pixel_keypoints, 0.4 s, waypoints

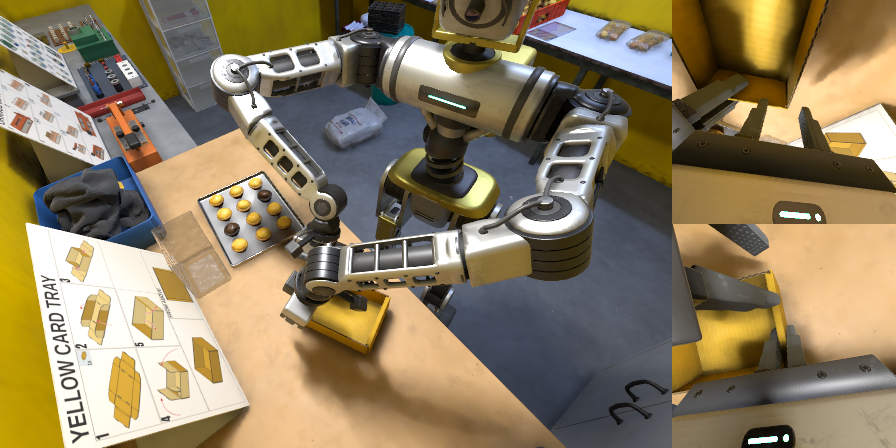R -50 141 724, -17 88 44, -89 -33 31, 9. L -76 170 658, -30 48 83, -45 69 -56, 44. Base. Camera 689, -4 -62 -79

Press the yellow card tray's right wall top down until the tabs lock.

R485526504482597505473591502 L477605532456649530470614523 B500500500
